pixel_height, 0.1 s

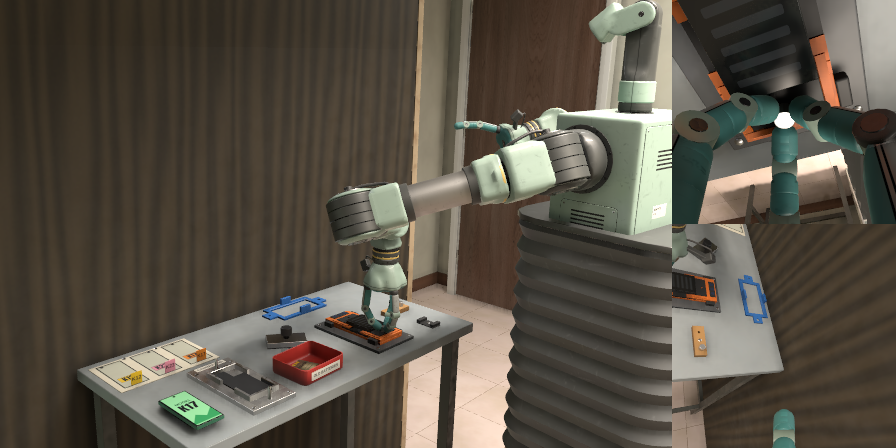R 343 258 1723, -92 32 -22, -27 -13 95, 142, tips 0 -82 147, 71 41 147, -71 41 147. L 117 606 1469, 1 100 0, 55 0 83, 10, tips 0 13 147, 11 -6 147, -12 -6 146. Camera 648, 0 25 97, 100 -1 0

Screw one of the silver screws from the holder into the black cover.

R471155391500500500500 L383322045500505500504t500503499i503498499m497499499
